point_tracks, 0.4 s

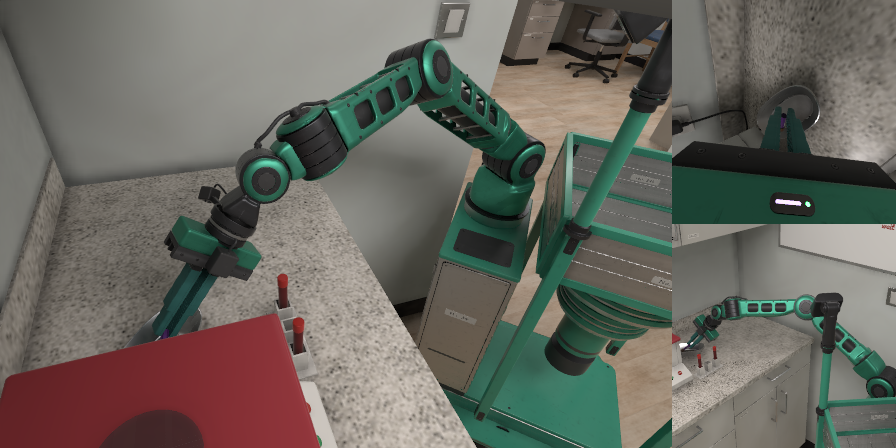R -257 155 632, -55 83 11, 65 34 68, 11. Camera 583, 6 -78 -62
0: (206.7, 260.5, 0.618)
1: (156.5, 323.1, 0.621)
2: (175.2, 326.5, 0.642)

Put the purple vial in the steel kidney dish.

0: (203.8, 272.3, 0.625)
1: (150.1, 333.2, 0.624)
2: (176.0, 337.6, 0.653)
